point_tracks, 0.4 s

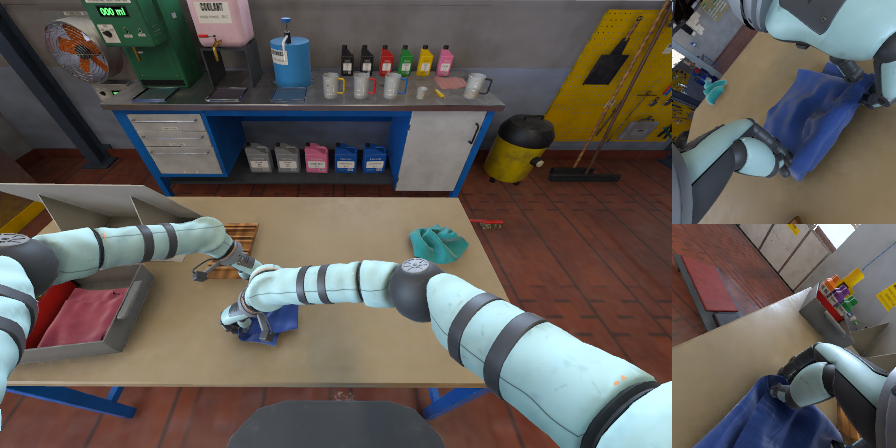R -229 257 624, 1 69 72, -100 1 0, 0, tips 14 34 104, 18 47 105, 2 46 105. L -229 167 710, -17 68 71, -99 -11 -13, 0, tips 11 -51 98, 17 -35 103, 4 -34 99. Base. Head 0 45. Camera 1504, 0 -69 -72
0: (226.0, 305.7, 0.537)
1: (245.6, 327.9, 0.624)
2: (237.4, 328.0, 0.624)
3: (0.014, 0.034, 0.104)
4: (0.018, 0.047, 0.105)
5: (0.002, 0.046, 0.105)
10: (249.8, 257.7, 0.625)
11: (249.0, 282.7, 0.709)
12: (256.4, 283.3, 0.711)
13: (0.011, -0.051, 0.098)
14: (0.017, -0.035, 0.103)
15: (0.004, -0.034, 0.099)
base: (0.000, 0.000, 0.000)
head: (0.001, 0.785)

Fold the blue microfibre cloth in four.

0: (226.2, 305.4, 0.538)
1: (246.0, 327.8, 0.625)
2: (236.7, 327.8, 0.625)
3: (0.013, 0.026, 0.104)
4: (0.018, 0.054, 0.105)
5: (0.003, 0.057, 0.105)
10: (249.8, 257.7, 0.625)
11: (248.9, 282.6, 0.709)
12: (256.3, 283.2, 0.712)
13: (0.013, -0.026, 0.104)
14: (0.018, -0.052, 0.105)
15: (0.003, -0.053, 0.104)
